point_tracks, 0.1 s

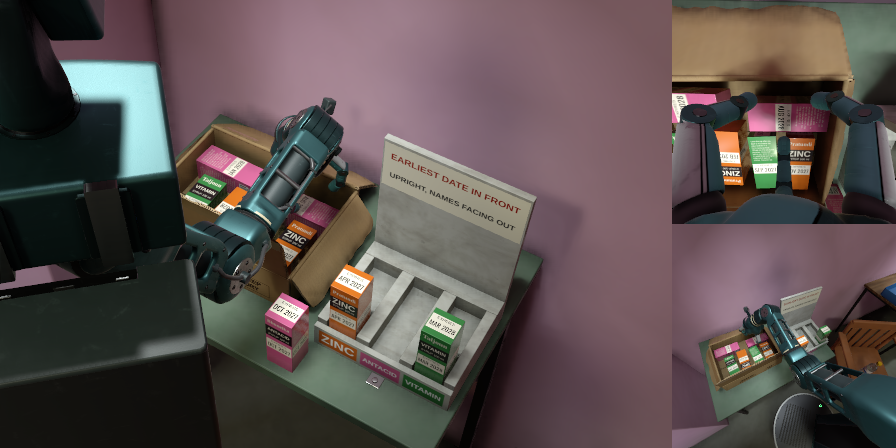R -49 -66 1546, 7 52 85, 50 72 -47, 72, tips 0 -44 152, 38 22 152, -38 22 152. Camera 2002, 3 -65 -76
0: (299.5, 144.0, 1.444)
1: (293.7, 166.7, 1.568)
2: (319.4, 203.9, 1.525)
3: (0.000, -0.044, 0.152)
4: (0.038, 0.022, 0.152)
5: (-0.038, 0.022, 0.152)

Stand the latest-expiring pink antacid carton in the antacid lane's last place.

0: (298.9, 147.6, 1.450)
1: (294.0, 169.8, 1.575)
2: (319.3, 207.1, 1.531)
4: (0.039, 0.022, 0.152)
5: (-0.039, 0.022, 0.152)
